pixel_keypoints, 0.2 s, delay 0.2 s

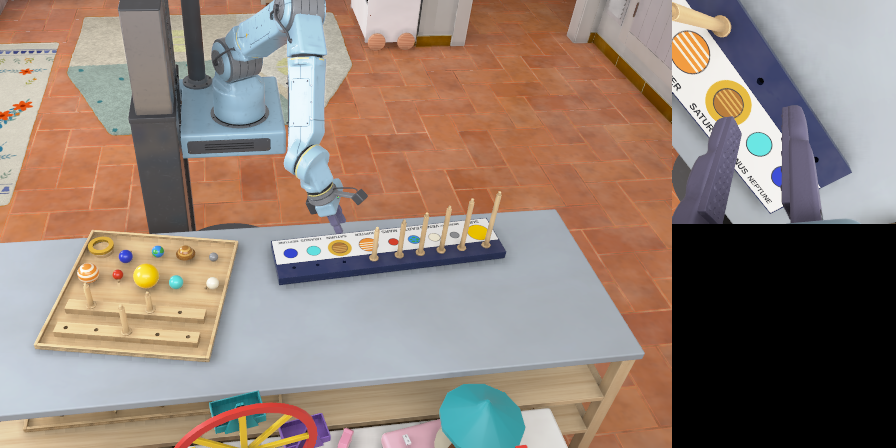R 6 7 1572, 36 76 54, -19 63 -75, 28. Camera 1199, 5 -76 -65

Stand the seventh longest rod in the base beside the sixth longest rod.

R440454482465509479457528479
